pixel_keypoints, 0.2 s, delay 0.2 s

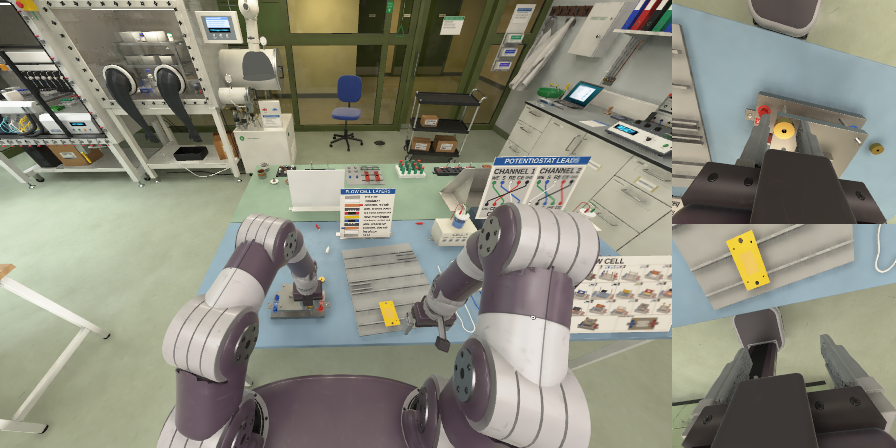R 258 309 663, 0 72 69, 100 -1 1, 94. L -93 292 816, 0 72 70, -100 5 -6, 38. Base. Camera 868, 0 -72 -69

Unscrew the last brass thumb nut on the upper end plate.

R598627500566654500605654500 L471591500469621494477614505 B500500500
